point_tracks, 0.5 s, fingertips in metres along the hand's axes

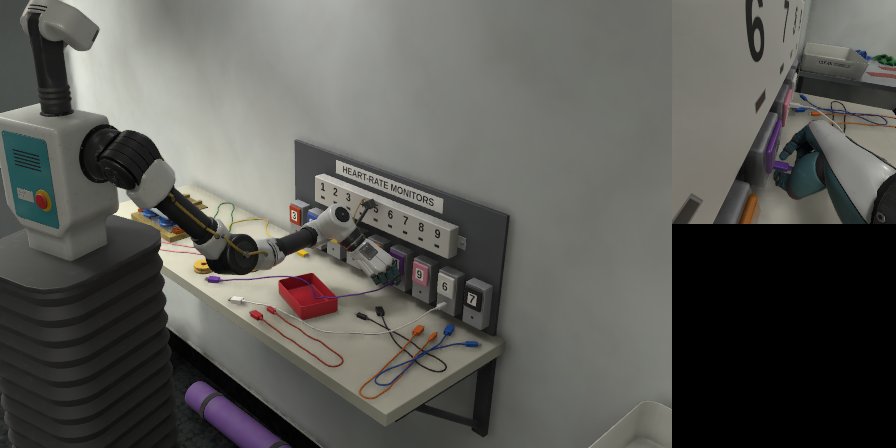R 148 146 1919, 40 67 63, 60 33 -73, 7, tips 13 33 123, 15 64 125, 7 45 64, -10 42 57, -22 41 52. Base. Camera 1829, 1 -91 -41
0: (374.4, 248.8, 1.843)
1: (387.5, 276.2, 1.929)
2: (394.1, 280.1, 1.909)
3 thumb: (0.013, 0.033, 0.123)
4 index: (0.015, 0.064, 0.125)
5 middle: (0.007, 0.045, 0.064)
6 ring: (-0.010, 0.042, 0.057)
7 little: (-0.022, 0.041, 0.052)
base: (0.000, 0.000, 0.000)

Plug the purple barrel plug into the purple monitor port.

0: (371.9, 251.1, 1.839)
1: (384.9, 277.7, 1.927)
2: (392.3, 281.8, 1.906)
3 thumb: (0.014, 0.030, 0.124)
5 middle: (0.007, 0.043, 0.073)
6 ring: (-0.010, 0.041, 0.064)
7 little: (-0.021, 0.039, 0.057)
